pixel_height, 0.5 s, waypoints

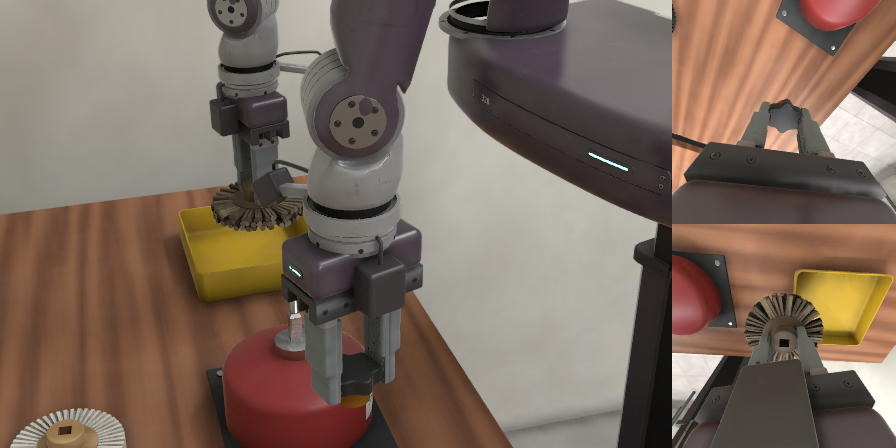R -104 508 1074, 1 100 -1, -49 1 87, 36. L 4 462 632, -1 100 0, 84 0 54, 40. Base. Camera 674, -1 46 89, 100 2 0

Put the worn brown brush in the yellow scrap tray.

R247194104500500501490 L353371212500500500490 B500500500
